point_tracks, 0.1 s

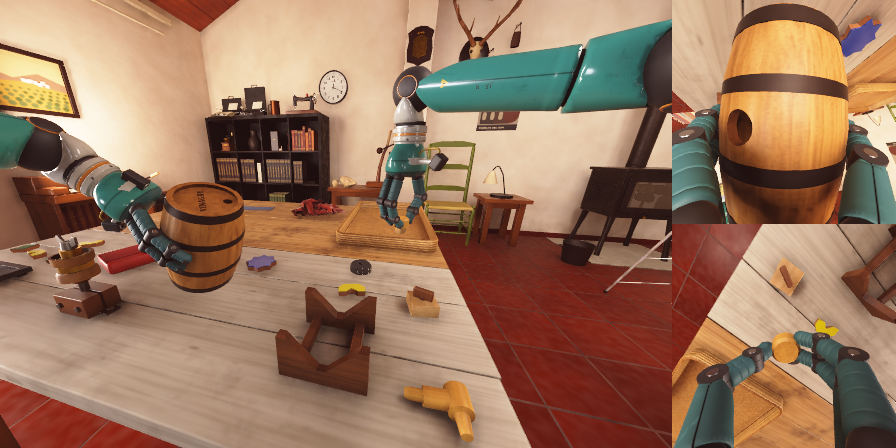R 138 -12 467, 1 95 31, -86 16 -48, 21, tips 0 -19 144, 12 18 146, -12 19 146. L -245 19 402, 74 56 38, -4 -53 85, 122, tips 0 70 147, 12 -69 147, -12 -69 147. Base. Camera 296, 0 -95 -30
0: (406.7, 157.5, 0.429)
1: (408.3, 216.0, 0.477)
2: (394.0, 219.0, 0.457)
3: (0.000, -0.019, 0.144)
4: (0.012, 0.018, 0.146)
5: (-0.012, 0.019, 0.146)
10: (125.4, 193.1, 0.357)
11: (215.1, 214.0, 0.463)
12: (176.1, 260.1, 0.342)
13: (0.000, 0.070, 0.147)
14: (0.012, -0.069, 0.147)
15: (-0.012, -0.069, 0.147)
base: (0.000, 0.000, 0.000)

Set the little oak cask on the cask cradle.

0: (406.8, 157.4, 0.429)
1: (405.9, 216.5, 0.473)
2: (396.8, 218.4, 0.460)
3: (0.000, 0.009, 0.130)
4: (0.012, -0.005, 0.136)
5: (-0.012, -0.008, 0.132)
10: (135.0, 180.8, 0.351)
11: (222.2, 210.1, 0.445)
12: (178.8, 253.3, 0.340)
13: (0.000, 0.034, 0.152)
14: (0.012, -0.037, 0.152)
15: (-0.012, -0.038, 0.152)
